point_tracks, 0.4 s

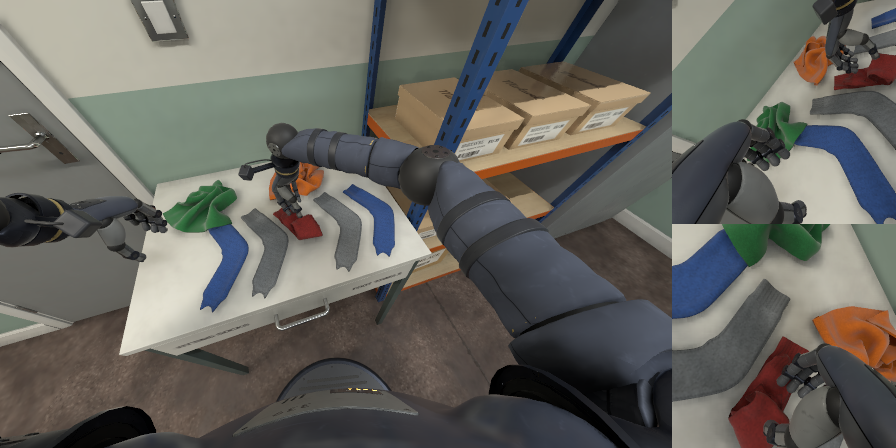R -122 -35 655, 34 81 48, -61 -20 77, 41, tips 15 19 124, 21 74 125, 4 75 126, -12 75 121, -28 77 109. L -365 33 438, 0 62 79, -7 78 -62, 50, tips 15 -14 125, 21 -79 126, 3 -79 125, -13 -80 122, -28 -82 109. Base. Head -5 52. Camera 1358, 0 -62 -79
0: (273.9, 173.4, 0.598)
1: (298.1, 212.7, 0.632)
2: (288.5, 209.4, 0.679)
3: (0.015, 0.019, 0.124)
4: (0.021, 0.074, 0.125)
5: (0.004, 0.075, 0.126)
6: (-0.012, 0.075, 0.121)
7: (-0.028, 0.077, 0.109)
10: (97.1, 196.1, 0.344)
11: (137.4, 255.5, 0.417)
12: (158.3, 225.7, 0.460)
13: (0.015, -0.014, 0.125)
14: (0.021, -0.079, 0.126)
15: (0.003, -0.079, 0.125)
16: (-0.013, -0.080, 0.122)
17: (-0.028, -0.082, 0.109)
base: (0.000, 0.000, 0.000)
head: (-0.088, 0.907)

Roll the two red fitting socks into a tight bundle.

0: (276.9, 169.0, 0.567)
1: (299.1, 210.5, 0.617)
2: (288.0, 204.7, 0.658)
6: (-0.013, 0.075, 0.121)
10: (97.2, 196.1, 0.344)
11: (137.5, 255.5, 0.417)
12: (158.4, 225.7, 0.460)
13: (0.015, -0.013, 0.125)
head: (-0.086, 0.907)
